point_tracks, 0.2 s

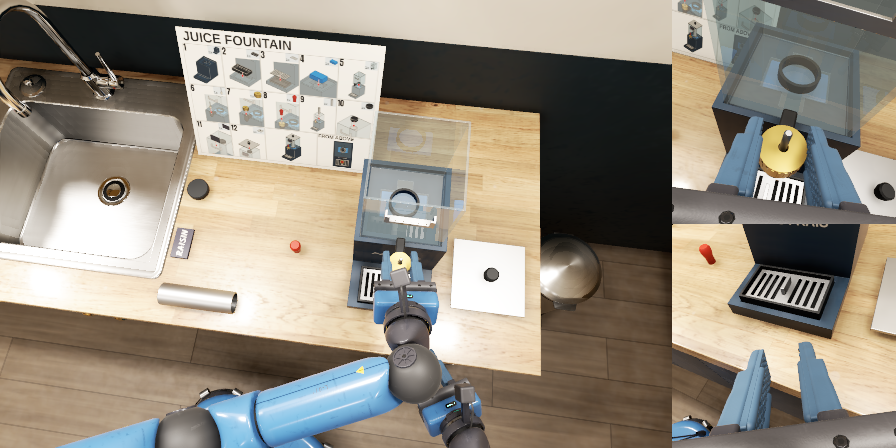R 163 257 843, -29 -54 79, 93 -35 10, 26. L 110 64 780, 4 -59 80, 100 2 -3, 36. Base. Camera 992, -2 -32 -95
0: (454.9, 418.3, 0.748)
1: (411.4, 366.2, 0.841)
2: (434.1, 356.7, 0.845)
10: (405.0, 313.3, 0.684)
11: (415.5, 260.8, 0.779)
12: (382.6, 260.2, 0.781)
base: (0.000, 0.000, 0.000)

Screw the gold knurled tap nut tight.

0: (454.4, 418.4, 0.747)
1: (411.0, 366.3, 0.840)
2: (433.7, 356.7, 0.845)
10: (396.7, 313.0, 0.684)
11: (412.4, 262.7, 0.778)
12: (385.2, 258.9, 0.781)
